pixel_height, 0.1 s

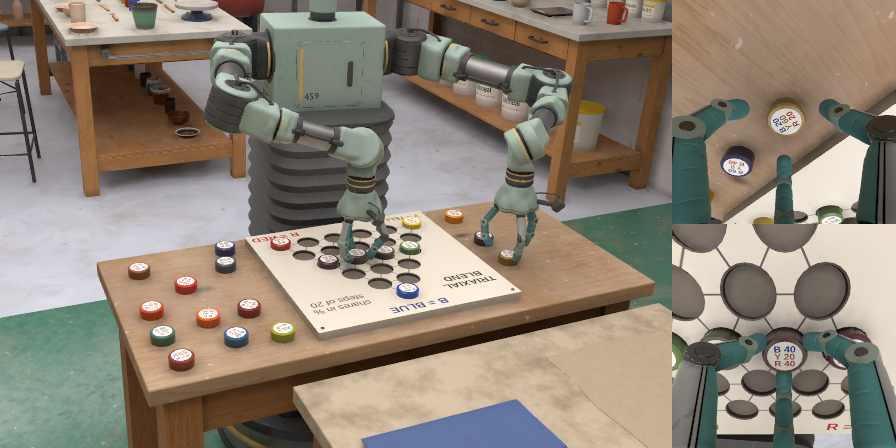R 76 818 1631, 0 100 0, -99 0 11, 40, tips 0 -27 146, 25 14 145, -24 14 145. L 416 813 1680, 0 100 0, 11 0 -99, 78, tips 0 47 146, 41 -24 146, -41 -23 146. Base. Camera 853, 2 42 91, 100 -4 0

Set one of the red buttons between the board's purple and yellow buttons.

R356253032500500500485t500514494i483490492m517490493 L509244040500500500501t500500500i500501500m500500500 B500500500
